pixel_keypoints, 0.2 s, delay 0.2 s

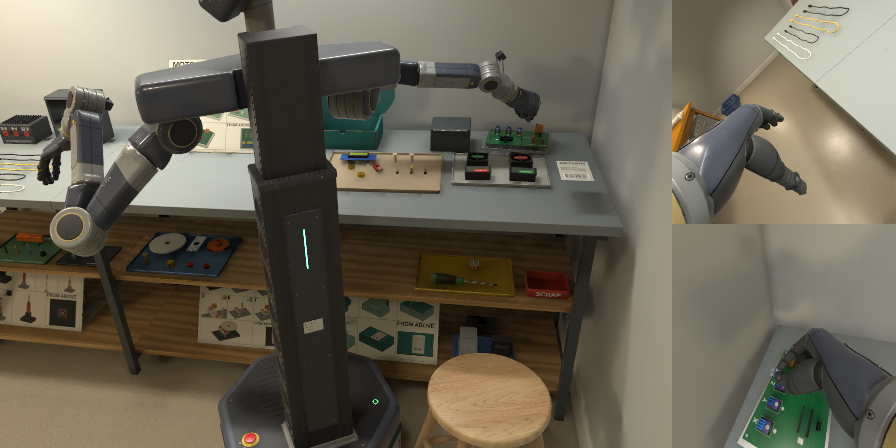R 580 -340 1841, 18 38 91, 97 8 -23, 0, tips 15 38 124, 16 56 125, 6 44 68, -10 41 60, -21 40 55. L -655 -112 1486, 5 87 50, 96 10 -27, 96, tips 15 12 123, 21 -106 124, 4 -106 125, -13 -107 122, -28 -104 102. Base. Camera 1545, -6 -87 -50

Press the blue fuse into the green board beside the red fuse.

R676309510669341510676342510t500501499i500498499m500500499r500500499l500501498 L224364500258434500219429500 B500500500
